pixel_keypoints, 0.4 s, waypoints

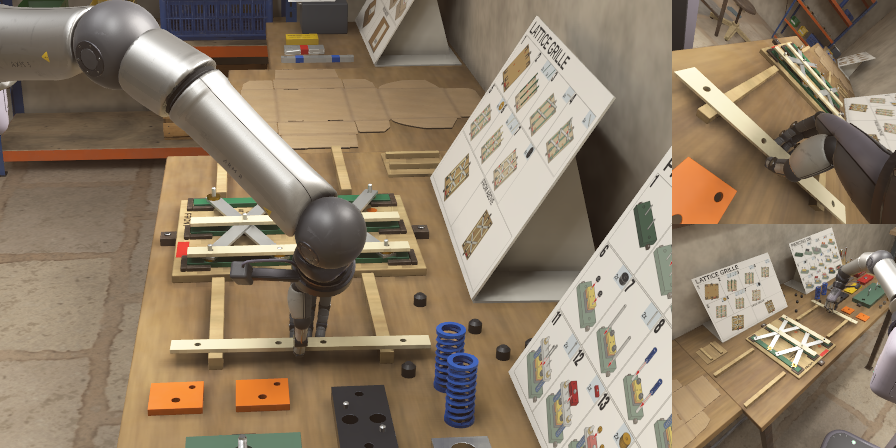R -41 130 1216, -11 91 39, -3 -40 92, 17, tips 13 24 104, 17 53 105, 4 54 105, -11 54 102. Base. Camera 628, 1 -92 -40

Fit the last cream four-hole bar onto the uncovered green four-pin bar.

R474512497463665503463651491t502521493i499489496m500495498r500497499 B500500500
